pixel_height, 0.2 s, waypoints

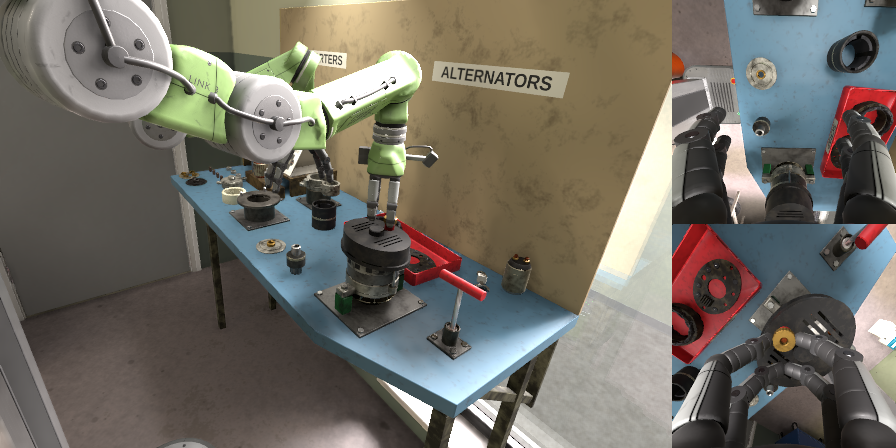R 104 311 693, 1 100 0, -18 0 -98, 20, tips 18 -17 147, 18 19 147, -18 7 143, -18 -6 143. L -73 306 871, 0 100 0, 82 0 57, 126, tips 19 74 147, 18 -73 147, -18 -73 147, -18 74 147. Base. Camera 500, 2 43 90, 100 -4 0

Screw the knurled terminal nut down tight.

R382213190501560500485t500512496i499483494m500498499r500504498 L299179195500500500500t500500500i500500500m500500500r500501500 B500500500
